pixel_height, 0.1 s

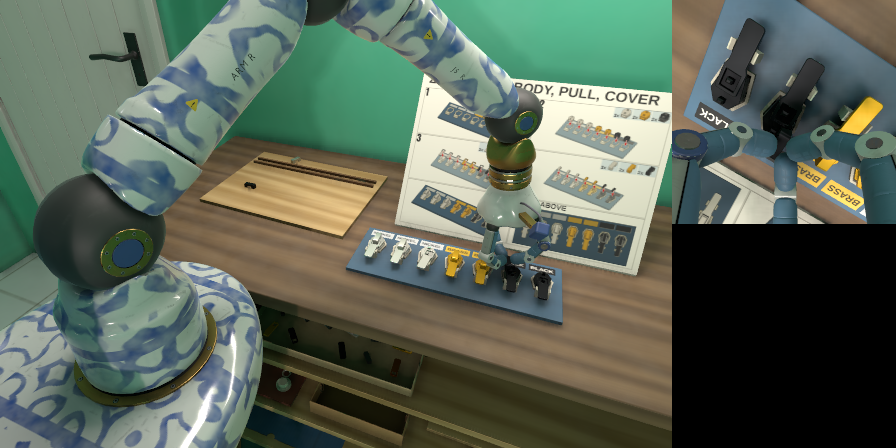R 277 468 561, 14 99 -5, -92 15 37, 8, tips 0 -15 134, 9 6 132, -8 6 133. Base. Camera 496, -1 57 82, 100 2 0

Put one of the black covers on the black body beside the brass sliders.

R505258032500500500492t500504498i500498499m501497498
